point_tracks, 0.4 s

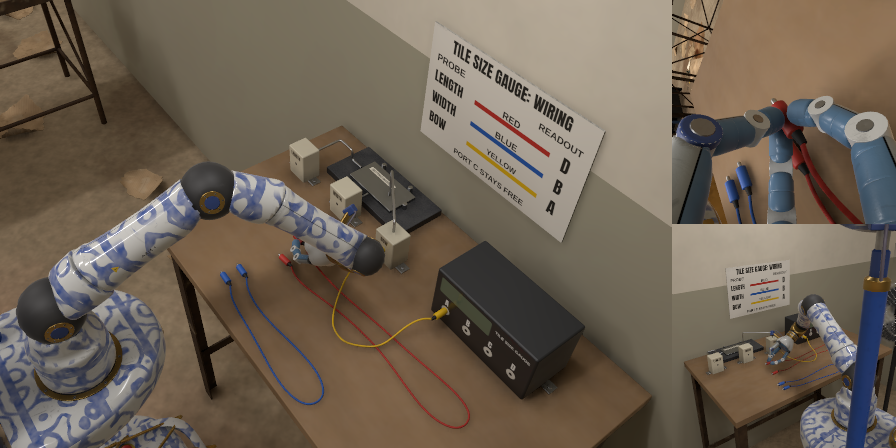R -76 33 1485, -52 -11 85, 33 89 32, 7, tips 0 -9 144, 13 4 146, -12 4 146. Base. Camera 1166, 1 -68 -73
0: (328.5, 245.7, 1.383)
1: (298.2, 232.6, 1.480)
2: (302.6, 243.5, 1.489)
3: (0.000, -0.009, 0.144)
4: (0.013, 0.004, 0.146)
5: (-0.012, 0.004, 0.146)
base: (0.000, 0.000, 0.000)

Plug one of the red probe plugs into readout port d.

0: (331.6, 246.8, 1.373)
1: (301.8, 234.8, 1.472)
2: (304.9, 242.9, 1.478)
3: (0.000, -0.007, 0.144)
4: (0.003, 0.002, 0.141)
5: (-0.002, 0.002, 0.141)
